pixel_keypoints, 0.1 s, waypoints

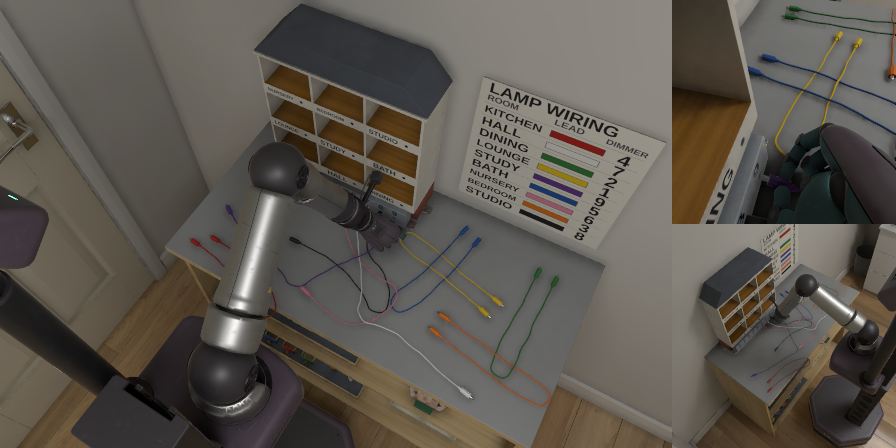R 136 10 1531, 16 -1 99, 79 60 -12, 0, tips 18 35 106, 20 56 108, 7 45 63, -10 43 56, -22 42 51. Base. Camera 1327, -5 -52 -85

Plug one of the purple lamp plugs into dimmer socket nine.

R549505502550501501555505502t501508496i501490494m500500500r501499500l501498501 B500500500
